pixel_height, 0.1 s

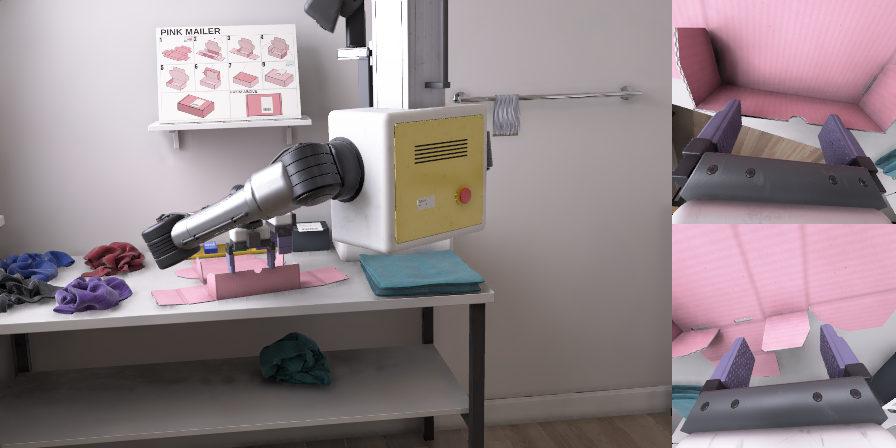R -175 514 2129, 0 100 0, -36 1 93, 80. L -234 510 1917, 0 100 0, 94 0 35, 93. Base. Camera 591, -1 21 98, 100 3 0

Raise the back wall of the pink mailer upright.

R280255050500500500500 L251269068499499502501 B500500500
